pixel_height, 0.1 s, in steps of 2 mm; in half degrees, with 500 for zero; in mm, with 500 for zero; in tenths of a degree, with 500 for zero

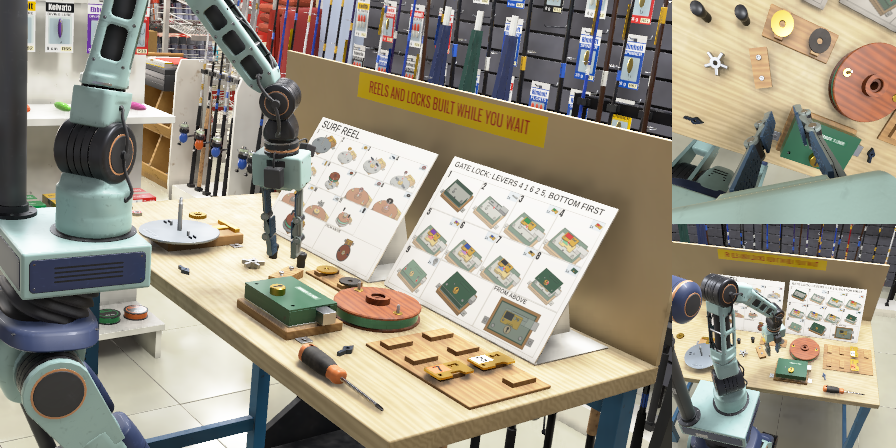R -51 515 1681, 9 99 10, 95 -6 -31, 35. Base. Camera 1480, 3 27 96, 100 -9 0

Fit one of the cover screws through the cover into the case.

R283241478491485505500 B500500500
